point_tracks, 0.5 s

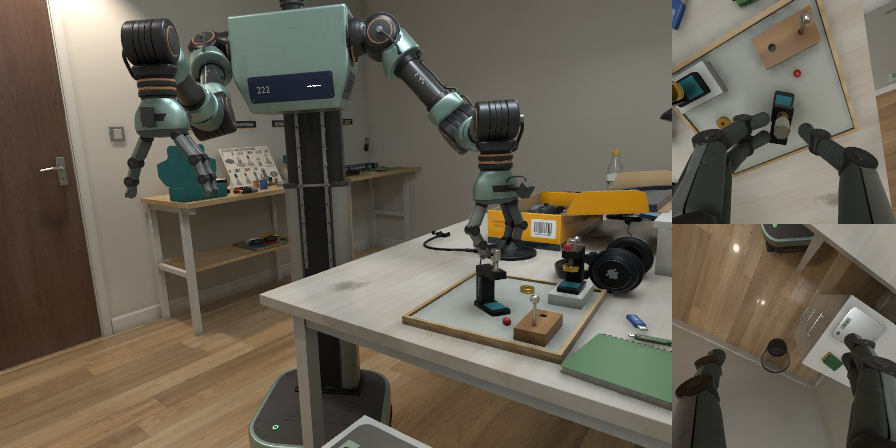R -282 -61 771, 6 98 19, 98 -2 -19, 126, tips 0 -75 146, 12 74 147, -12 74 147. L 297 46 847, 6 98 19, -93 13 -34, 31, tips 0 25 145, 12 -23 146, -12 -23 147. Base. Camera 1108, -6 -98 -19
0: (159.8, 114.9, 0.748)
1: (130.6, 188.6, 0.785)
2: (208.9, 185.8, 0.757)
3: (0.000, -0.075, 0.146)
4: (0.012, 0.074, 0.147)
5: (-0.012, 0.074, 0.147)
10: (494.3, 183.5, 0.824)
11: (483.0, 249.5, 0.838)
12: (505.0, 245.6, 0.855)
13: (0.000, 0.025, 0.145)
14: (0.012, -0.023, 0.146)
15: (-0.012, -0.023, 0.147)
base: (0.000, 0.000, 0.000)

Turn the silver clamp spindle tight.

0: (159.8, 114.9, 0.748)
1: (130.6, 188.7, 0.785)
2: (208.9, 185.7, 0.757)
10: (495.2, 183.6, 0.823)
11: (493.8, 250.3, 0.828)
12: (495.9, 245.3, 0.862)
13: (0.000, 0.020, 0.145)
14: (0.012, -0.019, 0.146)
15: (-0.012, -0.017, 0.147)
